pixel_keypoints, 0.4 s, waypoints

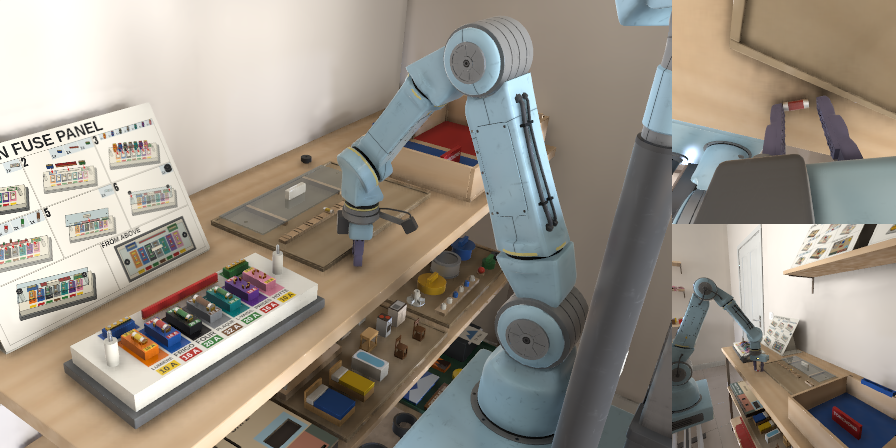R 42 65 1290, -5 88 47, -3 -47 88, 33. Base. Camera 677, 5 -88 -47

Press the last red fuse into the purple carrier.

R525465500520553512520546489 B500500500
